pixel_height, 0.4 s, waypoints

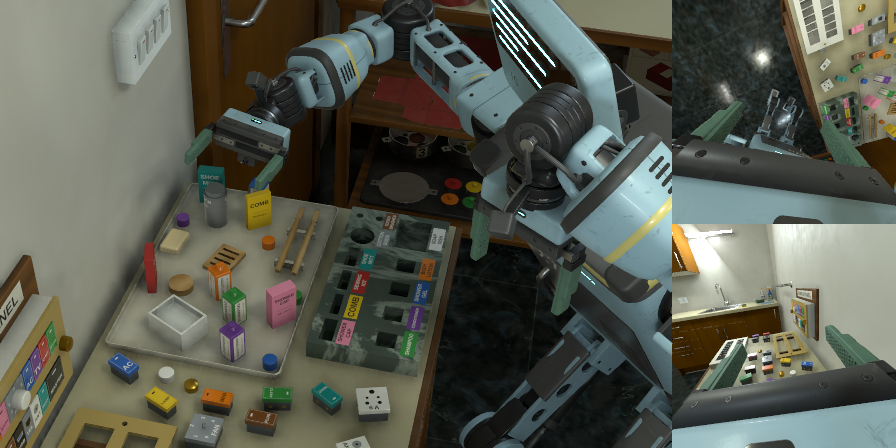R -143 994 1307, -38 -3 -92, -92 -10 38, 110. L 234 822 890, -1 100 0, -68 -1 73, 110. Base. Camera 1255, 2 64 76, 100 -3 0

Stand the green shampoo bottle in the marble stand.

R254199256515451559500 L518274434 B500500500
